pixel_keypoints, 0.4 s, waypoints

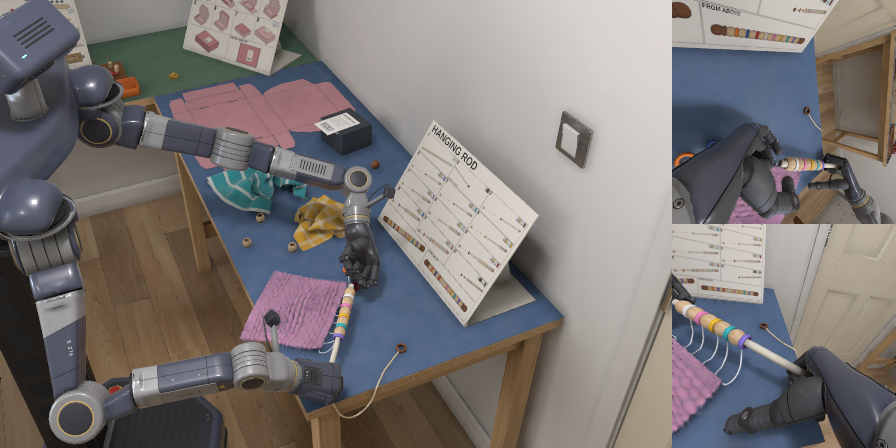R -18 325 1452, 11 42 90, 99 -4 -11, 36, tips 60 -13 115, 21 42 62, 5 33 87, -10 37 59, -15 24 69. L 37 121 1570, -41 66 -63, -57 -73 -39, 20, tips 17 -23 107, 17 -72 108, 6 -44 75, -10 -41 65, -21 -39 59. Base. Camera 1953, -2 -78 -63

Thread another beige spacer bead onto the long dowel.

R477712508473734507497733507t500500501i500500500m500500501r499503498l502500499 L541511484508563501523583500t500500500i500500500m500500500r500500500l501500500 B500500500
